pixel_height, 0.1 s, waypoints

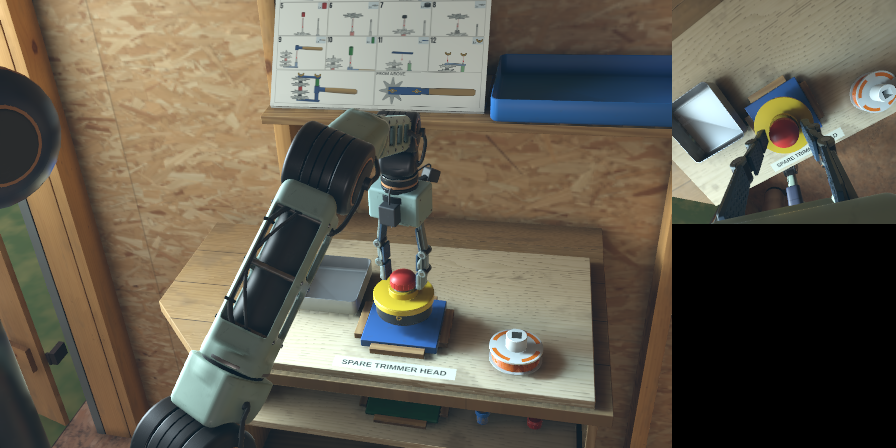R 59 797 1121, 0 100 1, 86 0 -51, 58. Camera 940, -4 52 85, 100 8 0

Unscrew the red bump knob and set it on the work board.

R402271143500508500500
